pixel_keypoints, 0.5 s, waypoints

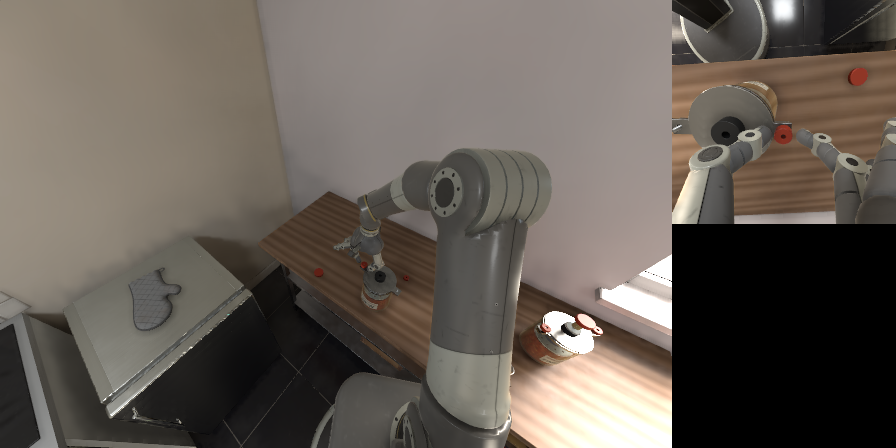R 109 148 860, 0 72 70, -71 -49 50, 33, tips 0 -29 176, 30 124 157, 0 27 178, -30 122 159. Base. Camera 882, 0 -72 -69

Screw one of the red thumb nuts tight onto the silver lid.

R530525499532561502524551497t500506500i500500500m500494500r500503497 B500500500
